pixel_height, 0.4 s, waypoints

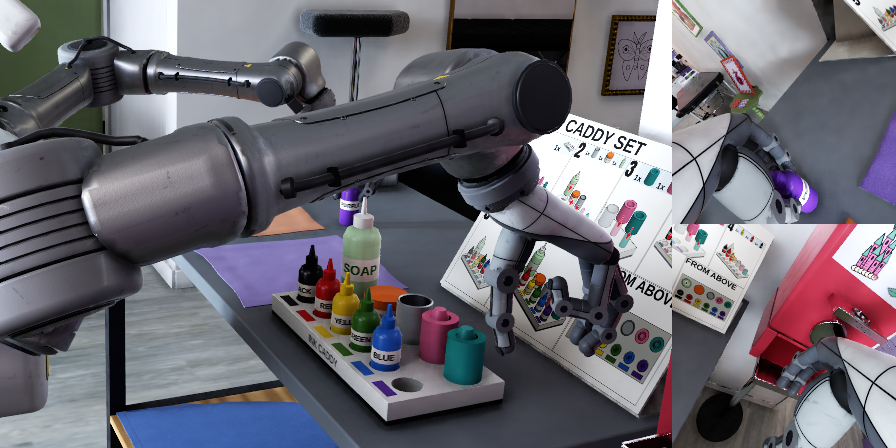R 200 341 778, 0 100 0, 98 0 19, 56, tips 13 15 134, 25 86 135, 7 87 135, -11 44 71. L 53 467 1632, 0 100 0, -100 0 -2, 26, tips 15 -28 134, 26 -70 136, 7 -71 135, -11 -43 66. Base. Camera 525, 2 31 95, 100 -6 0

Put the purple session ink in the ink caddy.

R544334184500500500501t500500500i500500500r500500500 L350189063500500500485t501486497i499508498m500506498r500499496
